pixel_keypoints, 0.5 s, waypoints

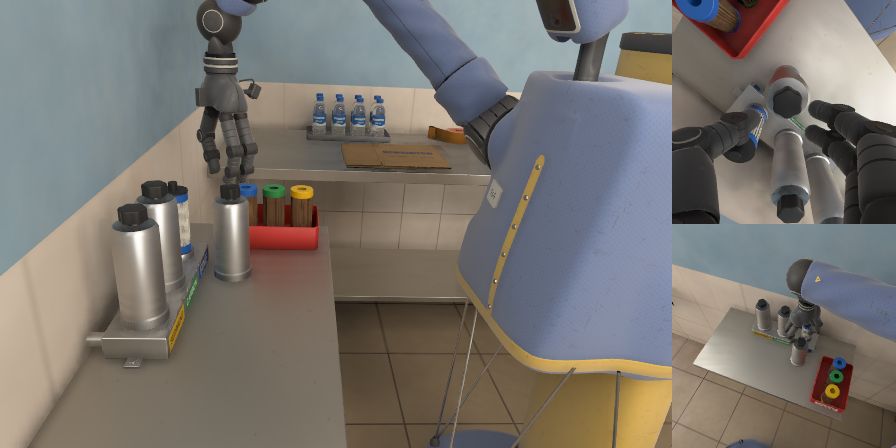R -215 -108 962, -5 92 39, 68 32 -66, 51, tips 0 -38 177, 15 36 178, -15 36 178. Base. Camera 511, 5 -92 -39

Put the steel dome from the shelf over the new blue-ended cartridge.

R390325503382412504403425500t500499500i500501500m500500500 B500500500
